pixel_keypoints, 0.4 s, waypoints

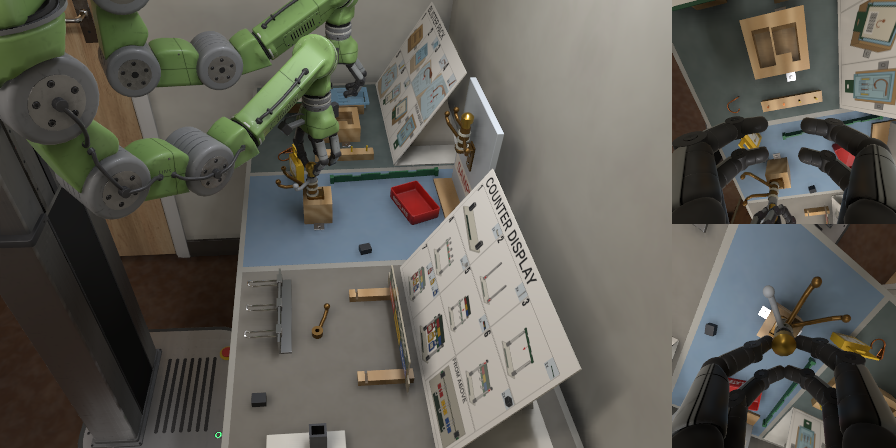R -40 -135 1220, 0 72 69, -62 -55 57, 21, tips 19 -18 146, 18 19 146, -18 6 142, -18 -6 142. L 4 -322 1354, -1 73 69, 99 11 -11, 31, tips 18 24 130, 18 -24 131, -18 -24 131, -18 24 131. Base. Camera 887, 0 -73 -69

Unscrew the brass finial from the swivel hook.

R472336504480405513469405493t500516493i500476490m500490495r500510495 L501235500512305500490303500t500499499i500500500m500500500r500500500 B500500500
